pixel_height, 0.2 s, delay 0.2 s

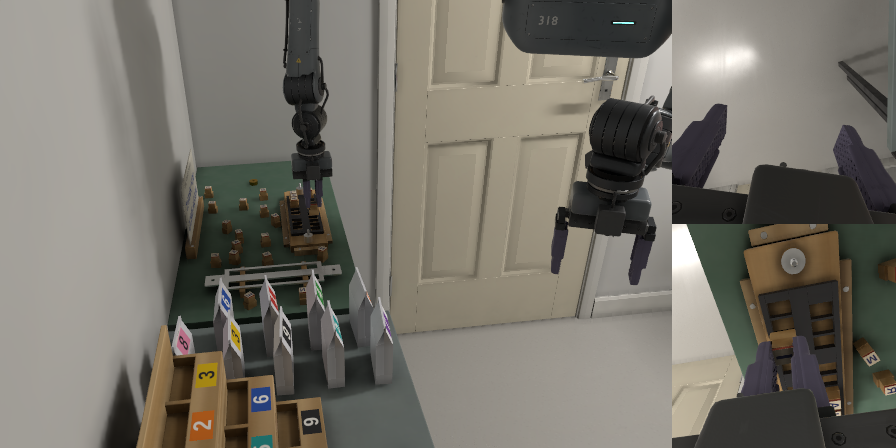R -72 676 1342, 0 100 0, -99 0 -13, 17. L 360 482 726, 0 100 0, -95 0 30, 94. Base. Camera 773, -1 48 87, 100 2 0

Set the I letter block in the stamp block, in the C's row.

R313201095498500501492
